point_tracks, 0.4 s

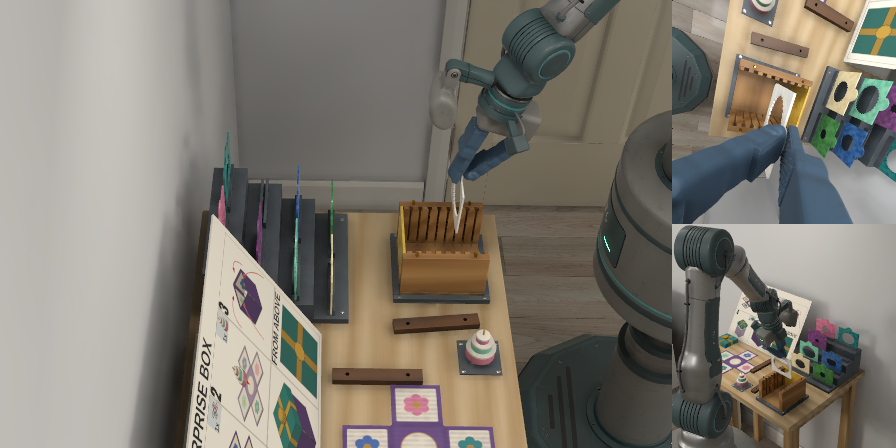R 186 -78 1623, -34 65 68, -94 -24 -25, 1. Camera 2122, 2 -69 -72
0: (494.9, 113.3, 1.541)
1: (465.5, 172.7, 1.625)
2: (452.8, 169.1, 1.620)

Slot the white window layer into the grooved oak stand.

0: (518.2, 127.2, 1.553)
1: (489.3, 186.2, 1.637)
2: (477.1, 183.1, 1.632)
